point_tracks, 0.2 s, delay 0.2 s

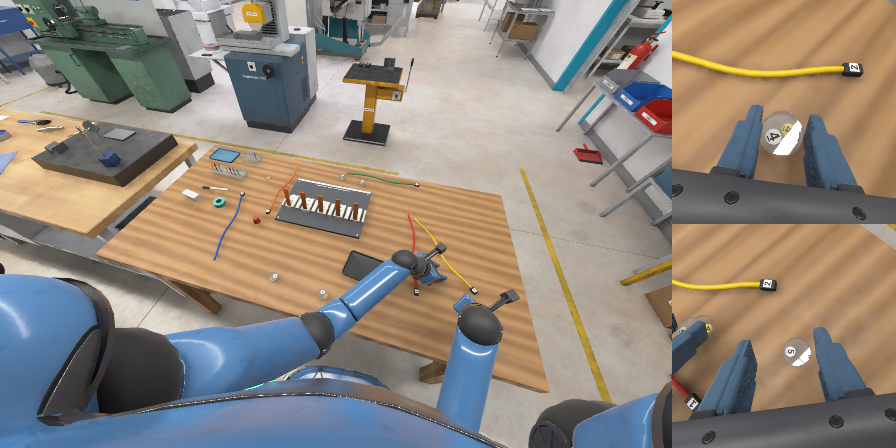R 400 244 647, 49 17 86, 64 60 -48, 52. L 361 171 790, 73 27 63, 24 76 -61, 38. Base. Head 8 52. Camera 766, 0 -62 -78
0: (475.4, 315.1, 0.544)
1: (461.9, 297.8, 0.664)
2: (485.4, 317.5, 0.630)
10: (420.8, 266.6, 0.714)
11: (441.9, 279.1, 0.772)
12: (433.3, 264.3, 0.807)
base: (0.000, 0.000, 0.000)
head: (0.136, 0.900)

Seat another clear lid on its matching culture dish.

0: (475.8, 315.1, 0.544)
1: (462.2, 297.8, 0.664)
2: (485.6, 317.5, 0.630)
10: (422.8, 268.0, 0.729)
11: (443.1, 279.6, 0.788)
12: (435.1, 266.1, 0.821)
